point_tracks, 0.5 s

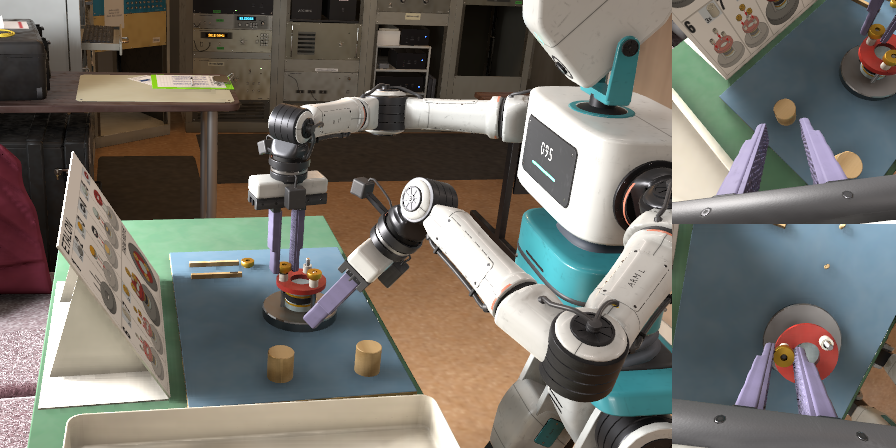R -92 72 1523, -7 92 38, 92 -9 39, 25. L -21 131 1294, -57 62 54, 45 -32 84, 41. Base. Camera 766, 7 -92 -38
0: (286.5, 200.5, 1.477)
1: (271.4, 264.7, 1.514)
2: (295.0, 261.9, 1.532)
10: (367.7, 262.6, 1.229)
11: (330.0, 302.0, 1.319)
12: (311.5, 318.2, 1.268)
base: (0.000, 0.000, 0.000)

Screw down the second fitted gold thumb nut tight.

0: (286.4, 200.6, 1.477)
1: (268.8, 260.6, 1.529)
2: (298.0, 266.0, 1.517)
10: (367.8, 262.6, 1.229)
11: (330.1, 302.0, 1.319)
12: (311.6, 318.2, 1.268)
